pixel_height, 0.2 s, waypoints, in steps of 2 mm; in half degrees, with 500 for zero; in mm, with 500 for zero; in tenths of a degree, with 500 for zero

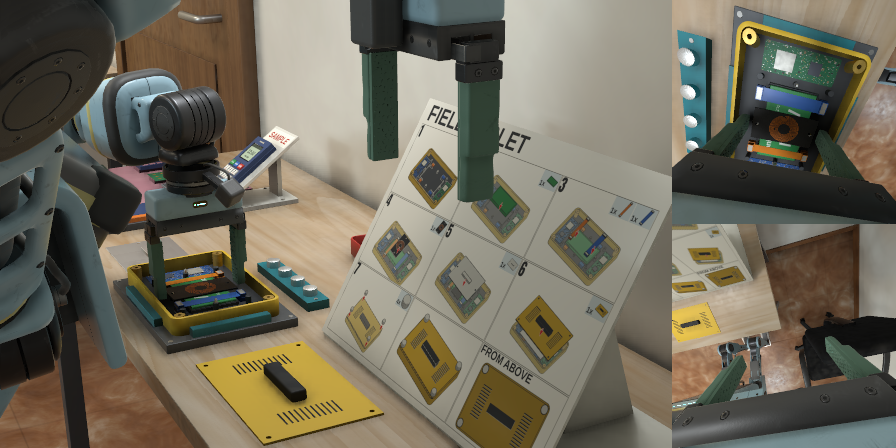R 52 182 696, 0 100 -1, 42 -1 -91, 110. L -188 488 1306, 0 100 0, -90 0 -43, 92. Base. Camera 1283, -1 31 95, 100 3 0

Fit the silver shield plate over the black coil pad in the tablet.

L197266406
